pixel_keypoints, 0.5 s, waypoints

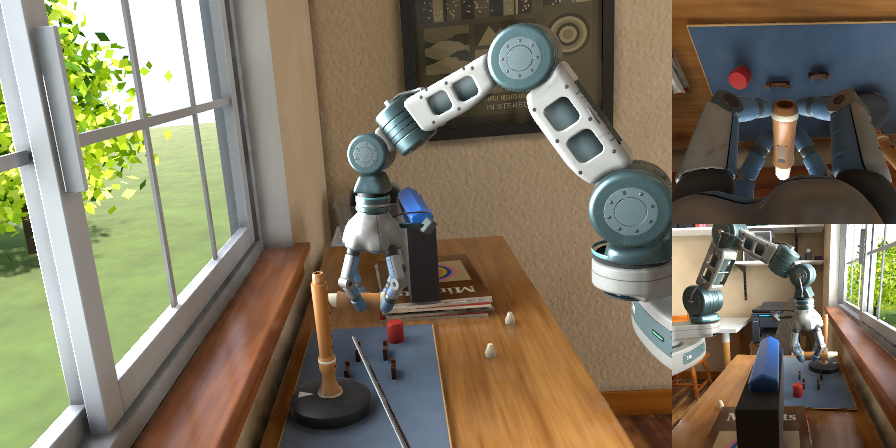R 67 134 1141, 2 98 21, -78 15 -61, 38, tips 0 -29 156, 32 0 157, 0 29 157, -28 0 156. Base. Camera 536, -9 -97 -24

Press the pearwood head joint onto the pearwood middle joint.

R542440395516531416496525422t500530484i455500470m502456470r542500471 B500500500
